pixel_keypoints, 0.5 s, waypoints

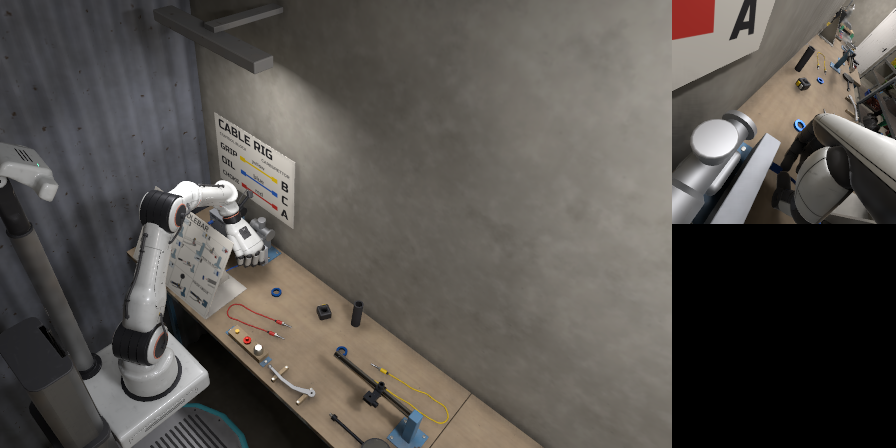R -324 136 1881, -17 64 75, 72 60 -35, 0, tips 24 55 154, 26 78 156, 9 62 100, -14 57 90, -30 56 81. Base. Camera 1439, 8 -73 -68

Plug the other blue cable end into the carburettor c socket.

R419518505416545505419550505t503520489i504480488m500500492r500501492l500502494 B500500500
